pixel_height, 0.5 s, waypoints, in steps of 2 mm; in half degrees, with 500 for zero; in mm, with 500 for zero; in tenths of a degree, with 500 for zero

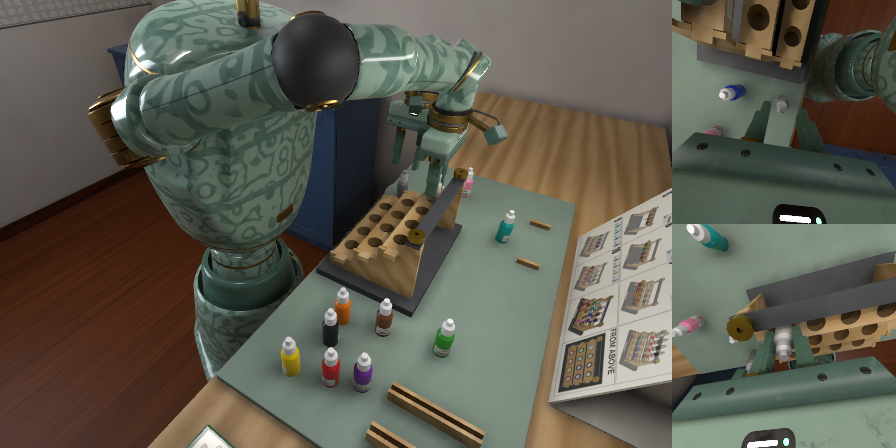R 192 389 603, 0 100 0, -53 0 -85, 24. L 162 419 746, -13 97 -21, -85 0 53, 36. Base. Camera 1347, 1 63 78, 100 -2 0

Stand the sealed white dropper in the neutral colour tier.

R433189475500500500512 L405161464 B500500500
